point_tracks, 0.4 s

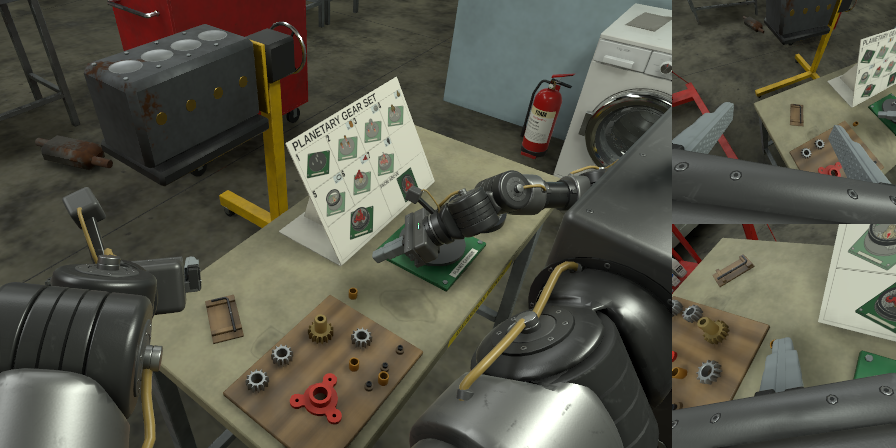R 89 64 1047, -79 41 46, 12 -64 76, 0. L -226 55 584, -25 -8 97, 97 -8 24, 110. Base. Camera 821, 1 -77 -64
0: (430.5, 230.7, 0.991)
1: (378.6, 258.0, 1.039)
2: (379.1, 251.2, 1.054)
10: (118.4, 293.5, 0.468)
11: (194.1, 265.5, 0.600)
12: (72.0, 277.9, 0.568)
base: (0.000, 0.000, 0.000)

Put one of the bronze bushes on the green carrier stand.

0: (426.9, 239.2, 1.008)
1: (377.0, 275.6, 1.034)
2: (375.4, 256.6, 1.076)
10: (119.2, 293.3, 0.468)
11: (194.7, 265.4, 0.600)
12: (72.6, 277.7, 0.568)
